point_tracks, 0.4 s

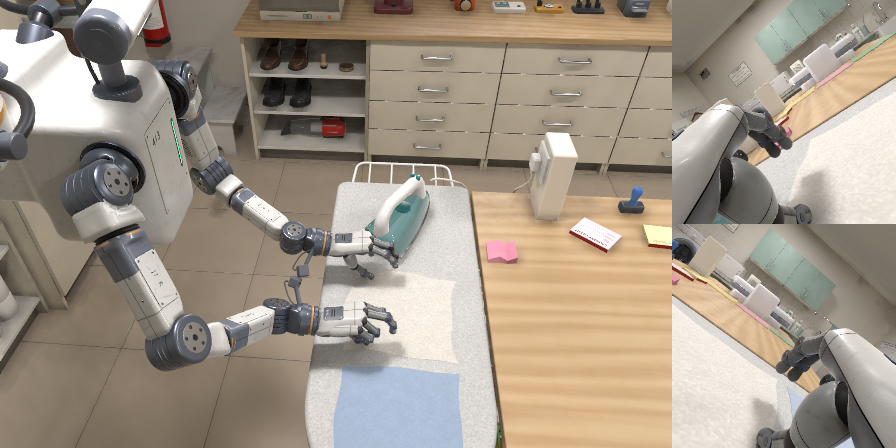R 88 231 1190, 69 56 47, 73 -51 -46, 56, tips 15 12 124, 24 82 125, 6 82 125, -10 40 66, -21 39 60. L 108 105 1330, 67 59 45, -74 49 46, 56, tips 15 -11 124, 24 -82 126, 7 -82 125, -10 -40 66, -22 -39 59. Camera 1875, -2 -75 -66
0: (337.6, 304.5, 1.134)
1: (363.0, 339.8, 1.207)
2: (390.2, 324.7, 1.172)
3: (0.015, 0.012, 0.124)
4: (0.024, 0.082, 0.125)
5: (0.006, 0.082, 0.125)
6: (-0.010, 0.040, 0.066)
7: (-0.021, 0.039, 0.060)
10: (346.9, 238.3, 1.275)
11: (368.2, 274.6, 1.347)
12: (393.1, 260.0, 1.312)
13: (0.015, -0.011, 0.124)
14: (0.024, -0.082, 0.126)
15: (0.007, -0.082, 0.125)
16: (-0.010, -0.040, 0.066)
17: (-0.022, -0.039, 0.059)

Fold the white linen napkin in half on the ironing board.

0: (337.6, 306.1, 1.137)
1: (362.7, 341.2, 1.211)
2: (390.1, 326.2, 1.176)
3: (0.015, 0.011, 0.124)
4: (0.024, 0.083, 0.125)
5: (0.006, 0.083, 0.125)
6: (-0.010, 0.041, 0.066)
10: (346.8, 238.9, 1.277)
11: (368.1, 275.2, 1.348)
12: (393.0, 260.6, 1.313)
14: (0.024, -0.083, 0.126)
16: (-0.010, -0.041, 0.066)
